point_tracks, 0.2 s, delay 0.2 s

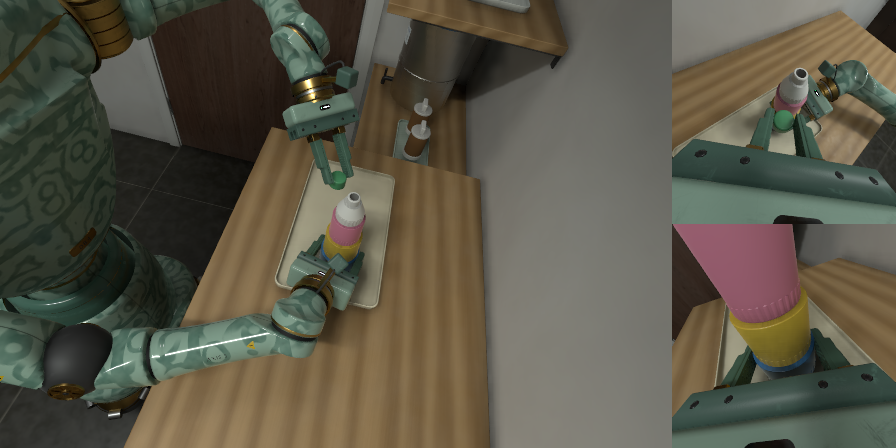R 8 51 701, 33 -48 81, 91 40 -13, 72. L 3 -85 610, 28 94 21, -86 34 -37, 28. Base. Camera 643, 14 -55 -82
0: (316.1, 288.2, 0.603)
1: (317.8, 239.6, 0.707)
2: (360.8, 259.1, 0.695)
10: (315.8, 101.1, 0.585)
11: (324.2, 177.0, 0.601)
12: (348.7, 168.7, 0.619)
base: (0.000, 0.000, 0.000)

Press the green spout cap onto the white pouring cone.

0: (316.2, 288.3, 0.604)
1: (319.9, 240.7, 0.706)
2: (358.8, 258.3, 0.696)
10: (339.5, 86.8, 0.517)
11: (342.0, 172.6, 0.531)
12: (365.2, 168.1, 0.542)
